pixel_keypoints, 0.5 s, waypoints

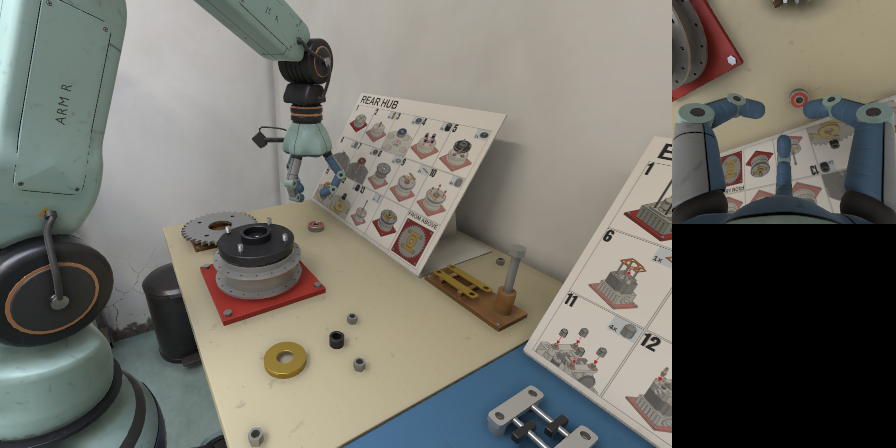R -57 -56 728, -2 91 41, 42 -36 83, 46, tips 0 -31 133, 27 16 133, -27 15 132. Base. Camera 345, 1 -91 -42

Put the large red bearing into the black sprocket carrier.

R477395562469484563486470555t500500500i500500500m500501500
